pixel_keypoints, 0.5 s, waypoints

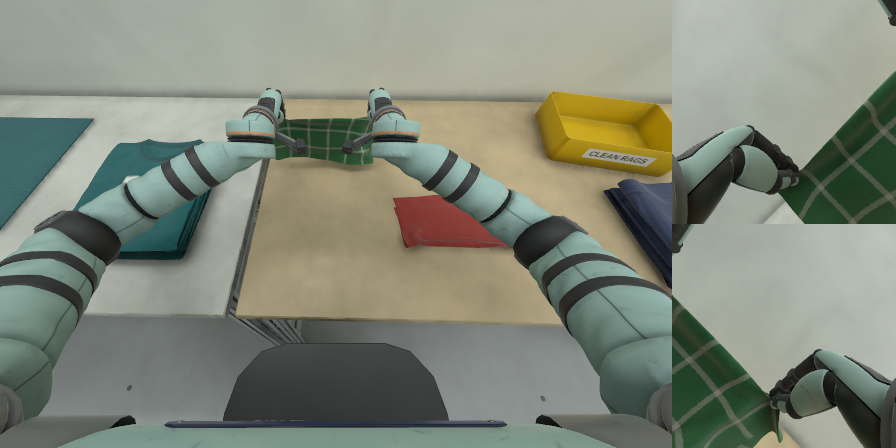R 85 -252 593, 0 -10 100, 0 -100 -10, 0, tips 13 33 105, 18 40 105, 3 39 105. L -129 -252 594, 0 -10 100, 0 100 10, 0, tips 13 -32 105, 18 -41 105, 3 -40 104. Base. Head 0 52. Camera 529, 0 -54 -84

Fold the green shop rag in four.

R547307470536352476536338478t505533481i497479488m502489493 L428307471442352476443338479t505465480i496522487m501509494 B500500500 E500499
